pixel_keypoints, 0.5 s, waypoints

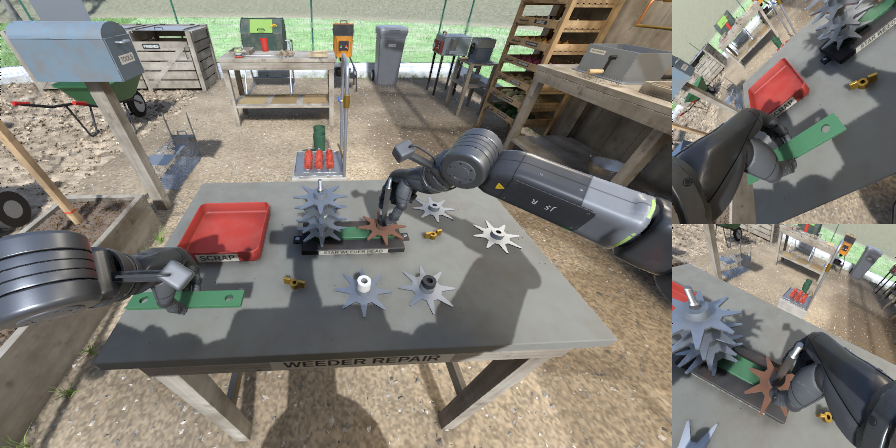R 113 -29 587, -34 73 59, -13 -66 74, 27, tips 15 18 124, 15 76 125, 6 43 74, -10 41 66, -21 39 60. L -257 125 446, -1 75 66, 5 66 -75, 25, tips 15 -26 125, 24 -66 126, 6 -66 125, -10 -43 56, -22 -42 51. Base. Head -3 34. Camera 454, 1 -75 -66

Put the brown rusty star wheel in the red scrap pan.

R573430537549501542545487525t500507500i500489500m500500500r500500500l500500500 L319535499347617512353596487t502480494i499512496m500507497r500501500l500500500 B500500500 E499500
